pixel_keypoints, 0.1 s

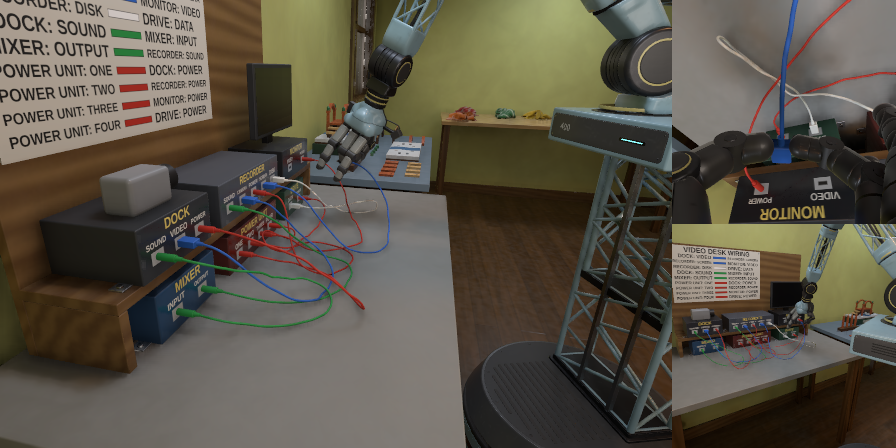R 39 -172 1165, -34 77 54, -57 29 -77, 13, tips 0 -21 158, 30 95 177, 0 15 161, -30 95 176. Camera 421, 2 -93 -35

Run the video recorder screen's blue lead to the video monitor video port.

R520352509505409499502412507t500519488i500499500m500469478r500500500
